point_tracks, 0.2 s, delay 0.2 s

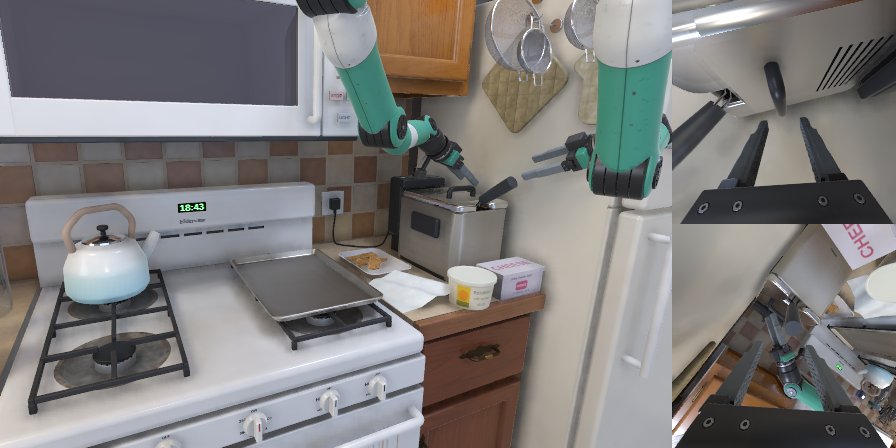R 473 -138 1015, -55 16 82, -58 64 -51, 62. L 378 -131 1216, 67 44 60, -46 -40 80, 46. Base. Camera 446, 2 -97 -25
0: (583.7, 150.9, 0.916)
1: (537.8, 156.1, 1.035)
2: (526.2, 175.7, 0.994)
10: (445.1, 155.3, 1.144)
11: (458.4, 174.1, 1.243)
12: (474.6, 181.3, 1.190)
base: (0.000, 0.000, 0.000)

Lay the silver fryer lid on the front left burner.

10: (439.0, 168.5, 1.156)
11: (454.2, 185.3, 1.252)
12: (469.8, 192.7, 1.199)
